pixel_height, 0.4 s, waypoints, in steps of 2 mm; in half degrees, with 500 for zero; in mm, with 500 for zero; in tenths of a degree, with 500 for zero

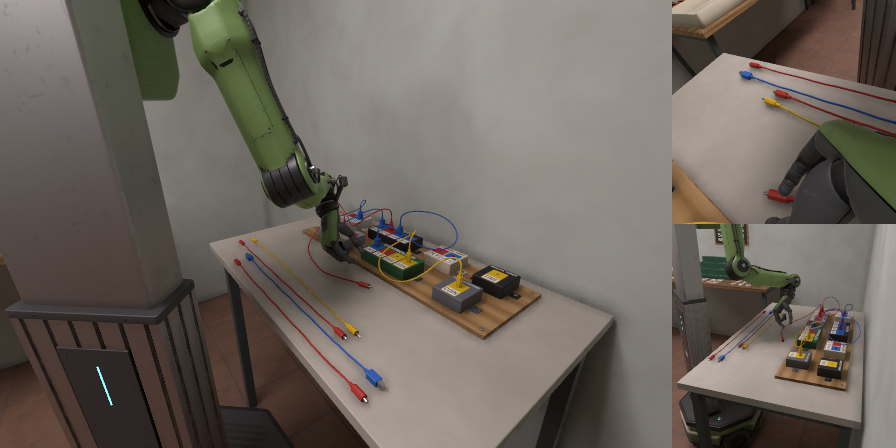R 48 379 758, 72 68 -10, -47 38 -80, 13, tips 15 27 124, 15 66 125, 7 44 74, -10 40 66. Base. Camera 1258, -1 36 93, 100 2 0

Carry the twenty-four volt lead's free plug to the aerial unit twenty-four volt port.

R357267421467487533499t500500500i500500500m499500500r500500500 B500500500
